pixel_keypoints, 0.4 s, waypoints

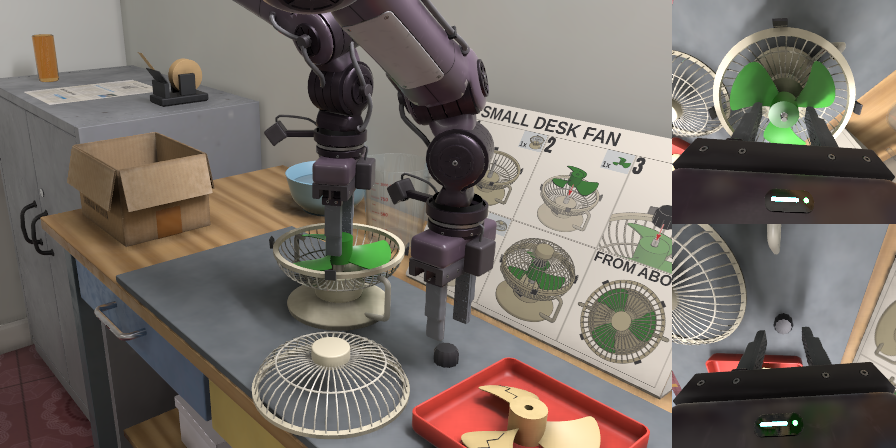R 137 116 839, 0 93 37, 68 -27 68, 46. L 5 19 955, -1 93 36, 24 -35 90, 55. Base. Camera 483, 0 -93 -36

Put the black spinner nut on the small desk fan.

R616523507 L502376494507491487497514502 B499501500
